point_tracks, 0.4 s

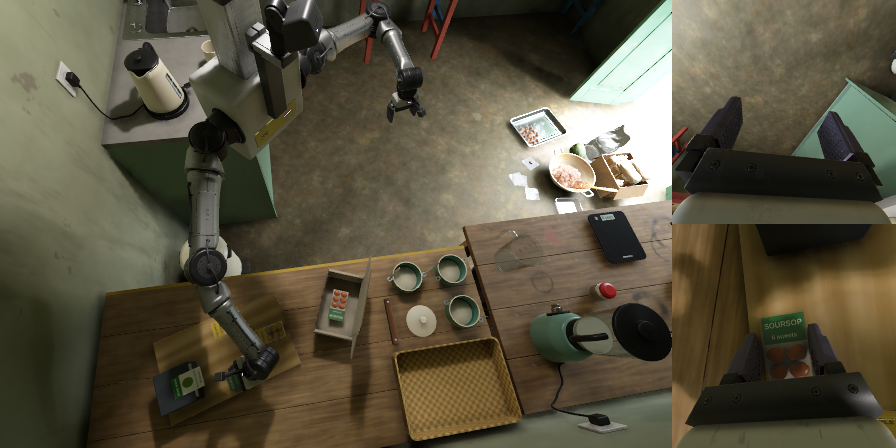R -321 502 1035, -61 54 58, -44 -84 32, 56. L 270 -454 1304, 0 42 91, -94 32 -14, 94. Base. Camera 1192, 4 -38 -93
0: (254.2, 366.1, 0.965)
1: (241.1, 387.9, 1.022)
2: (233.3, 364.9, 1.047)
10: (406.2, 89.8, 1.195)
11: (387.8, 116.9, 1.296)
12: (412.8, 109.4, 1.312)
base: (0.000, 0.000, 0.000)

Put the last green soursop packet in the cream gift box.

0: (253.0, 365.2, 0.929)
1: (239.8, 387.5, 0.987)
2: (231.8, 364.5, 1.010)
